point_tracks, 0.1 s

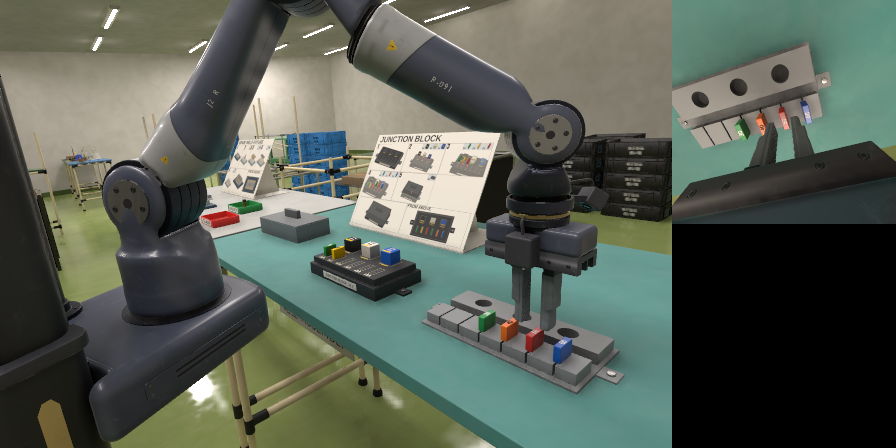R 249 114 494, 9 96 25, 59 15 -79, 21. Base. Camera 1173, -9 -96 -25
0: (537.3, 221.4, 0.464)
1: (518.0, 308.4, 0.511)
2: (550.8, 319.4, 0.478)
base: (0.000, 0.000, 0.000)

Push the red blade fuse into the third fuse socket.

0: (536.8, 225.1, 0.466)
1: (517.7, 311.5, 0.512)
2: (550.3, 322.6, 0.479)
